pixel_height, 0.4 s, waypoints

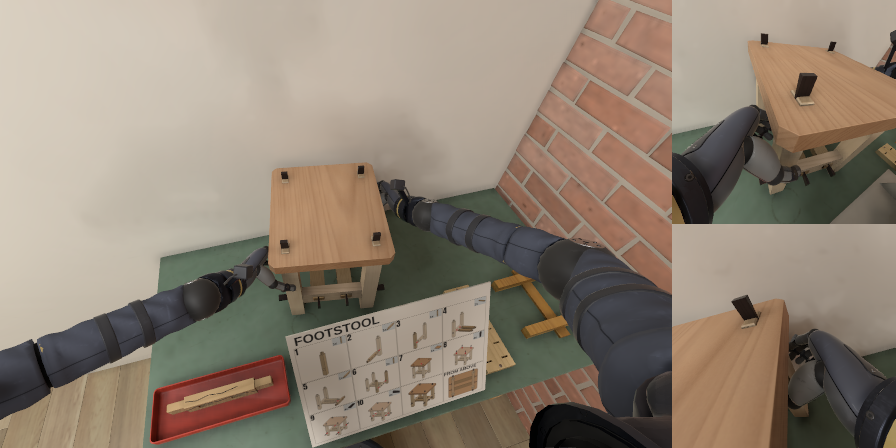R 67 642 603, -79 60 16, 18 -3 98, 58, tips 15 10 125, 21 84 126, 4 83 125, -13 84 121, -27 86 109. L -106 640 377, 71 70 11, 10 6 -99, 59, tips 15 -10 125, 22 -84 126, 4 -84 126, -13 -84 122, -27 -86 110. Base. Head -11 51. Camera 835, 0 77 63, 100 0 0

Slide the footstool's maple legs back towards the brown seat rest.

R392200209500500500499t500499500i500500500m500500500r500499500l499500500 L256266201500500500499t500500500i500499500m500500500r500500500l500501500 B500500500 E500500
